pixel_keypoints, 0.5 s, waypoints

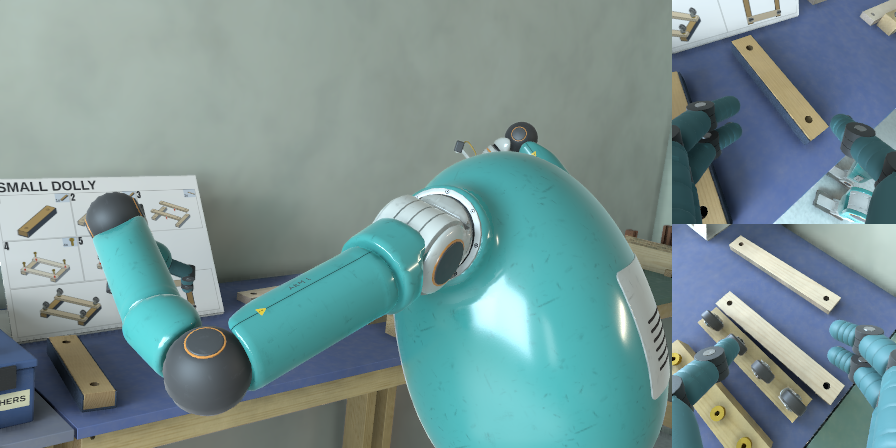R 232 -49 1861, -77 61 18, 8 -19 98, 71, tips 0 -45 146, 12 43 147, -12 43 147. L -279 100 1275, 4 45 89, 100 -8 -1, 71, tips 0 46 146, 12 -42 147, -12 -42 147. Base. Camera 535, 9 -98 -19

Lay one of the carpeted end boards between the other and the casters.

R642418500601472498599462502t500500500i500500500m500500500 L262599499276650504214659464t500501500i500497500m500497500
